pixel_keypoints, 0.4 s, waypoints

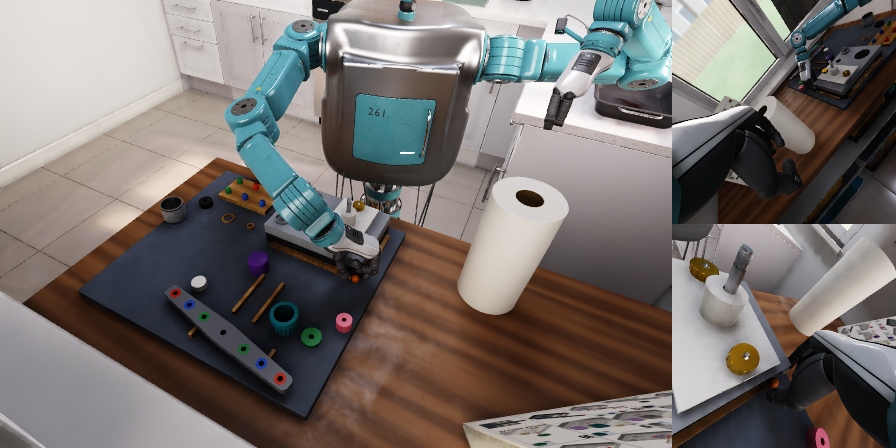R 41 99 783, -3 73 68, 100 0 3, 15, tips 15 26 124, 15 68 125, 6 44 74. L 418 -189 758, -2 73 69, 62 -53 58, 12, tips 17 -27 106, 18 -66 108, 7 -43 74. Base. Camera 650, 2 -73 -68

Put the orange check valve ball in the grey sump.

R523514511512577510526577510t500503500i500497500m500500500 L740260500715347502710359498t500500500i501500500m500500500 B500500500
